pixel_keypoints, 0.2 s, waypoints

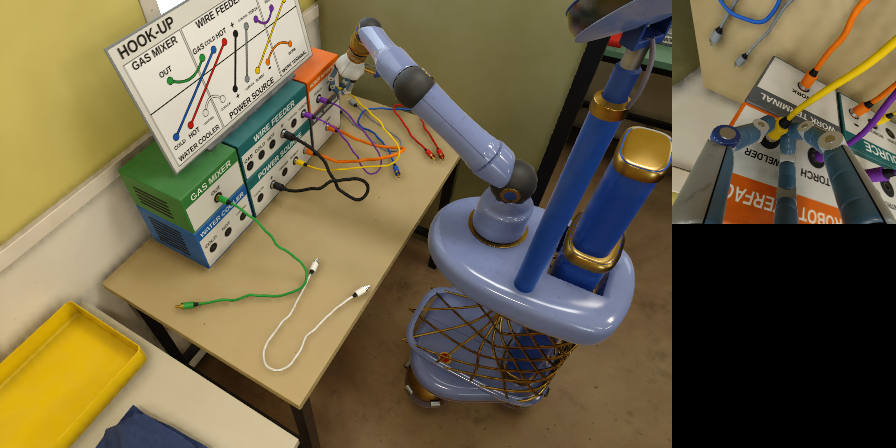R 10 -442 1552, -33 40 85, -56 65 -52, 9, tips 0 -19 149, 6 8 147, -4 8 146. Base. Camera 1911, -4 -64 -76

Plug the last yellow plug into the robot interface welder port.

R514259501505290507496303496t498538475i471469464m532476465 B500500500
